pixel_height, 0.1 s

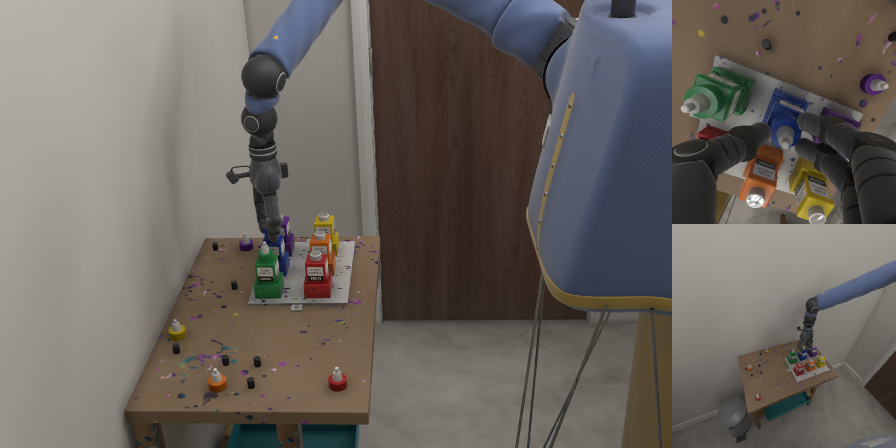R -198 825 1582, 0 100 0, -23 0 97, 26, tips 0 -26 176, 15 23 178, -15 23 178. Base. Camera 946, -3 46 89, 100 6 0

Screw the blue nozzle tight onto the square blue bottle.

R271228119500519500484t500508498i500493498m500494498 B500500500
